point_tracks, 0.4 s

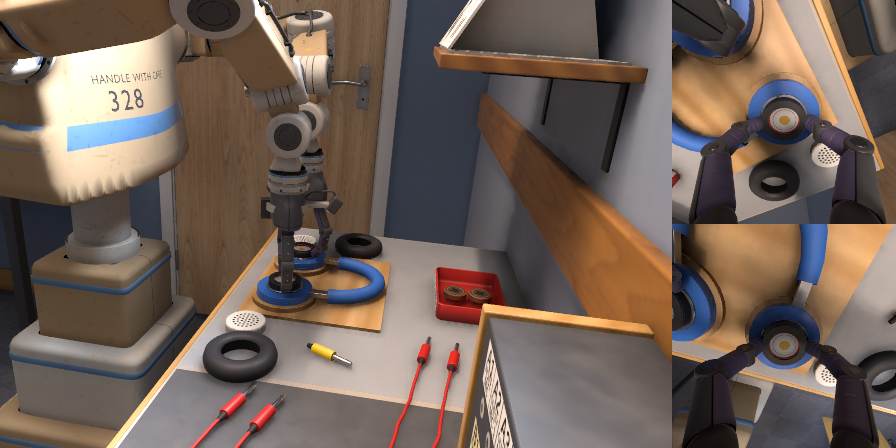R -84 86 868, -7 94 34, 15 35 -93, 45, tips 0 -31 145, 0 31 146. L -62 41 996, -6 94 34, -77 -26 58, 45, tips 0 31 145, 0 -31 146. Base. Camera 419, 6 -94 -34
0: (286.1, 205.7, 0.827)
1: (282.4, 267.2, 0.898)
2: (284.8, 284.6, 0.838)
3: (0.000, -0.031, 0.145)
4: (0.000, 0.031, 0.146)
10: (304.7, 182.9, 0.956)
11: (289.3, 239.9, 1.015)
12: (314.9, 249.8, 0.977)
13: (0.000, 0.031, 0.145)
14: (0.000, -0.031, 0.146)
base: (0.000, 0.000, 0.000)

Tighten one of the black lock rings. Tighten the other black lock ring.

0: (286.2, 205.9, 0.827)
1: (291.2, 270.4, 0.890)
2: (275.4, 281.7, 0.846)
3: (0.000, 0.002, 0.132)
4: (0.000, -0.015, 0.124)
10: (304.7, 183.2, 0.956)
11: (299.1, 240.0, 1.019)
12: (305.2, 250.3, 0.974)
13: (0.000, -0.004, 0.131)
14: (0.000, 0.017, 0.122)
